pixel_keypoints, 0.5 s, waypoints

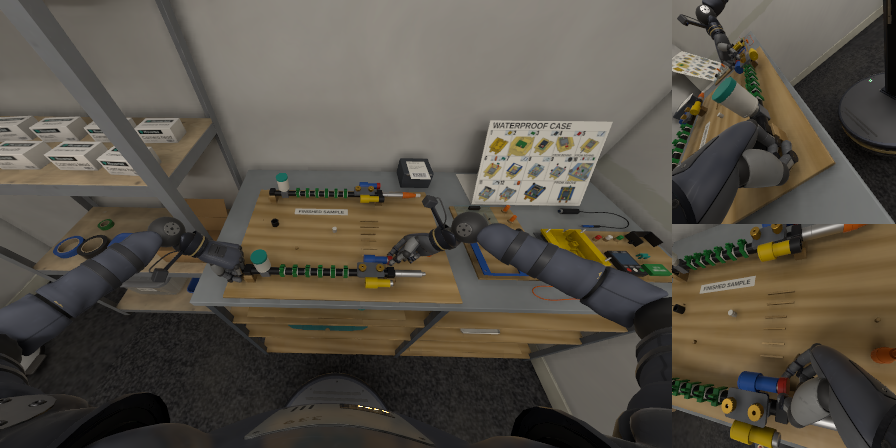R 156 104 647, -75 65 16, 5 -18 98, 4, tips 10 39 120, 14 72 124, 7 45 63, -10 43 56, -22 42 51. L -296 156 672, 1 64 77, -100 -1 2, 0, tips 35 -65 102, 21 -43 64, 6 -41 65, -10 -37 59, -22 -37 55. Base. Head 2 50. Camera 631, 0 -64 -77

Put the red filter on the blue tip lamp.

R585513504553554508551551495t511537476i512446470m500500500r500500500l500500500 L386544500398576500404576500t500499500i500500500m499498503r500500500l501500500 B500500500 E501500
